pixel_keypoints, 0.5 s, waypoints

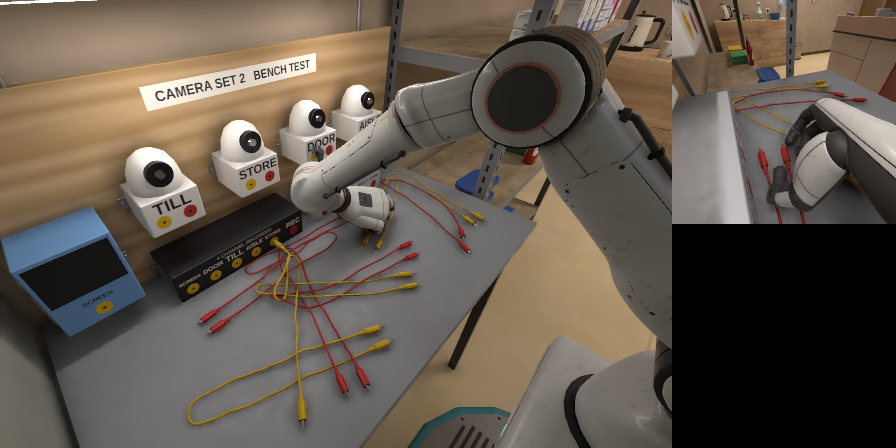R 75 -26 903, -4 29 95, 100 -5 6, 25, tips 24 35 155, 24 99 156, 9 62 106, -14 58 94, -30 55 84. Base. Camera 1344, 0 -78 -63

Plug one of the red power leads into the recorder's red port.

R528467493516490495529488494t500505500i500491500m500500500r500500500l500500500 B500500500
